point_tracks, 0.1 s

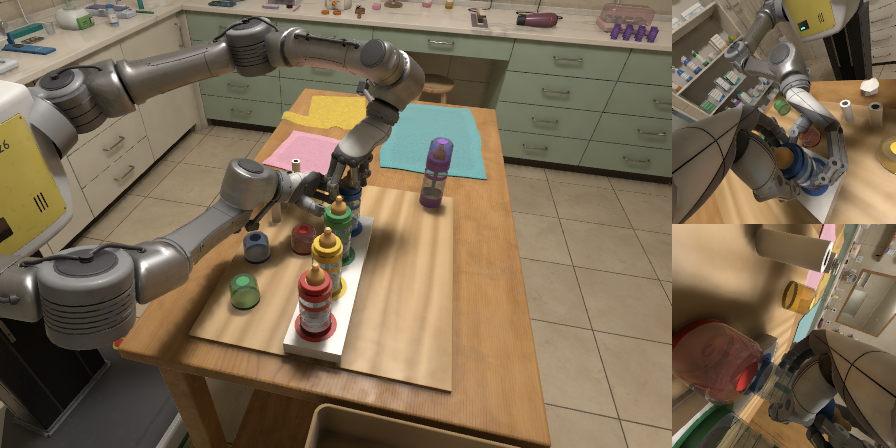R 18 -28 908, 89 44 11, 13 -48 87, 49, tips 13 16 134, 25 81 135, 7 80 135, -11 76 132. L 28 -76 862, -3 76 64, 70 -45 56, 58, tips 12 -13 134, 26 -88 136, 7 -87 135, -11 -45 64. Base. Camera 1499, 2 -77 -64
0: (293.4, 185.4, 0.895)
1: (341.4, 217.5, 0.878)
2: (344.8, 203.3, 0.938)
3: (0.013, 0.016, 0.134)
4: (0.025, 0.081, 0.135)
5: (0.007, 0.080, 0.135)
6: (-0.011, 0.076, 0.132)
10: (351.4, 133.6, 0.784)
11: (361.1, 178.6, 0.883)
12: (335.2, 193.8, 0.840)
13: (0.012, -0.013, 0.134)
14: (0.026, -0.088, 0.136)
15: (0.007, -0.087, 0.135)
16: (-0.011, -0.045, 0.064)
base: (0.000, 0.000, 0.000)

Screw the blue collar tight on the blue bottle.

0: (293.4, 185.4, 0.895)
1: (341.8, 215.8, 0.885)
2: (344.5, 204.8, 0.931)
3: (0.009, 0.040, 0.130)
4: (0.025, 0.068, 0.132)
5: (0.006, 0.071, 0.132)
6: (-0.011, 0.073, 0.131)
10: (351.0, 133.2, 0.785)
11: (354.6, 176.1, 0.890)
12: (341.8, 196.1, 0.834)
16: (-0.011, -0.044, 0.069)
